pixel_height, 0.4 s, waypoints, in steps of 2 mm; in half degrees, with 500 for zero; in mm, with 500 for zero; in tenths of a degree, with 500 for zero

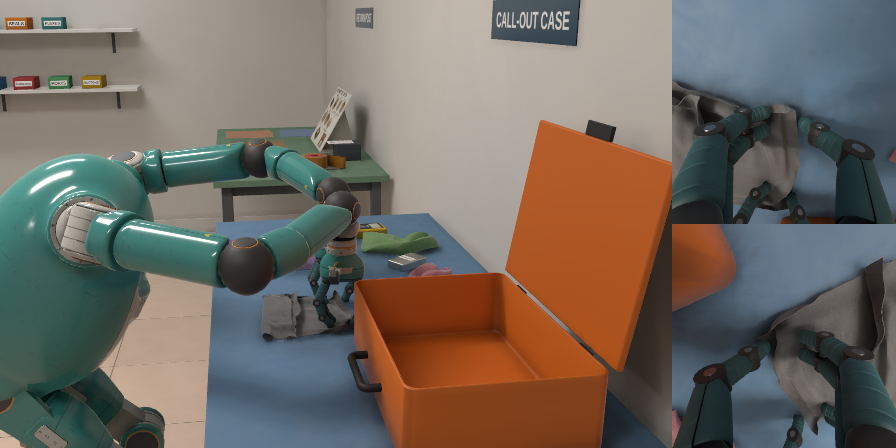R 9 602 1414, 0 100 0, -98 0 18, 30, tips 0 -24 145, 12 23 146, -12 23 146. L -8 602 1548, 0 100 0, 99 0 15, 30, tips 0 25 145, 12 -23 146, -12 -22 146. Base. Camera 1419, 0 27 96, 100 1 0

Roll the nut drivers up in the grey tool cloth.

R342320407500500500491t500504500i500496500m500496500 L334296407500500500491t500495500i500505500m500504500
